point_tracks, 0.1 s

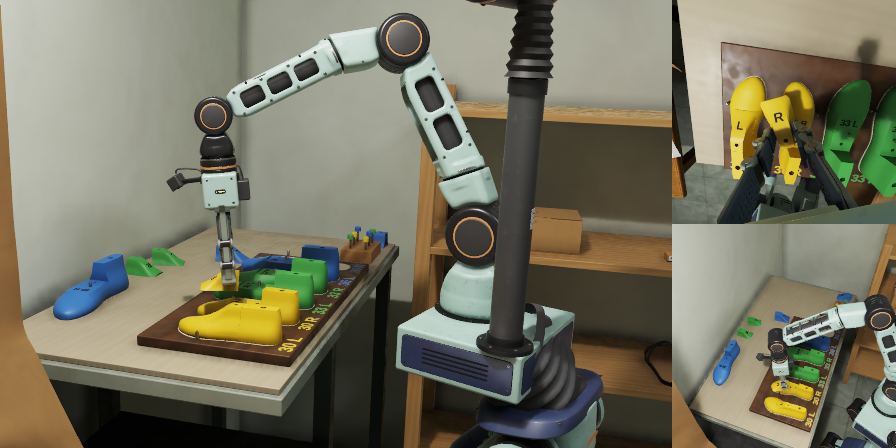R -196 84 1336, 6 98 20, -14 -19 97, 29. Base. Camera 507, 3 -98 -22
0: (221.3, 204.4, 1.312)
1: (227.3, 272.5, 1.313)
2: (227.4, 265.6, 1.360)
base: (0.000, 0.000, 0.000)

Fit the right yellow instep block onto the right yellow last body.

0: (234.4, 201.0, 1.322)
1: (240.4, 266.6, 1.336)
2: (242.8, 263.7, 1.356)
